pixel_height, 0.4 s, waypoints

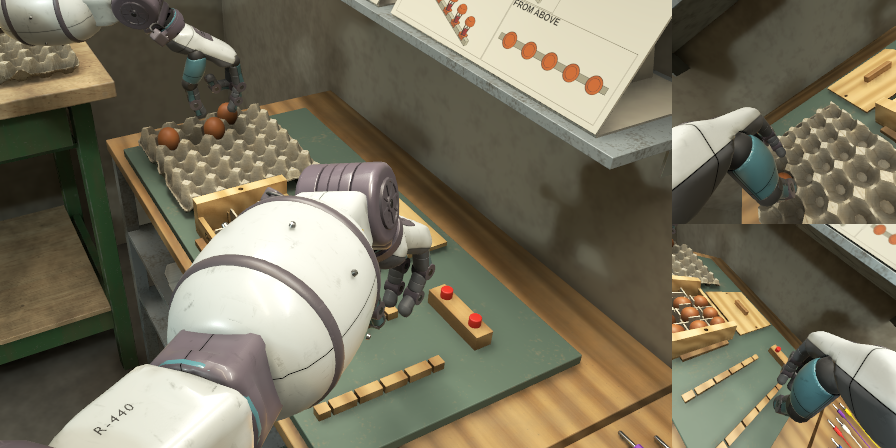R 77 627 702, 0 100 0, 62 0 78, 19, tips 21 38 153, 30 78 155, 6 77 155. L -217 666 1314, 0 100 0, -89 0 -46, 24, tips 21 -27 153, 22 -90 155, 9 -54 93. Base. Camera 801, 1 58 81, 100 -2 0

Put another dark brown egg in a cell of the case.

R386304174500500500501i500500500 L211104118500498500501t500500500i500500500m500501500 B500500500
